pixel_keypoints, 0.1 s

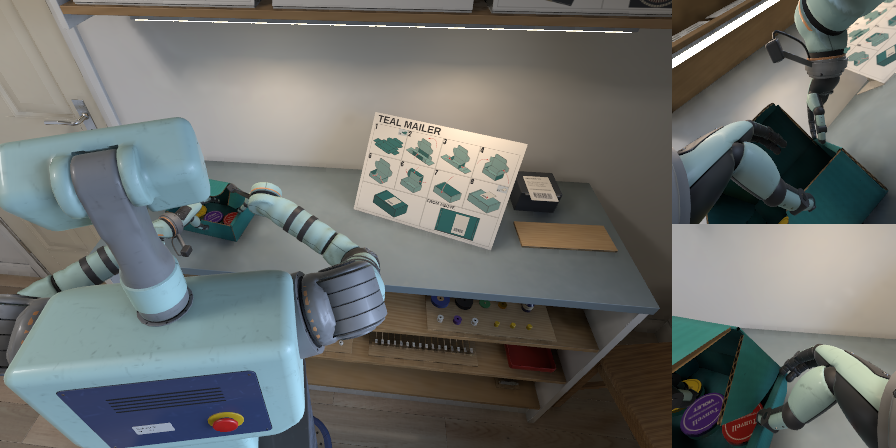R -263 -61 1117, -64 39 66, 33 -63 70, 50, tips 14 8 104, 18 71 105, 3 71 105. L -349 -29 1057, 30 12 95, -32 95 -2, 65, tips 13 0 105, 18 -78 105, 3 -78 105. Base. Camera 820, -1 -71 -71

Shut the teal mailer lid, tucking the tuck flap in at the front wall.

R431443505405480508415461502t493501499i498500500m500500500 L352453510373495503384453512t500500500i500500500m500500500 B500500500
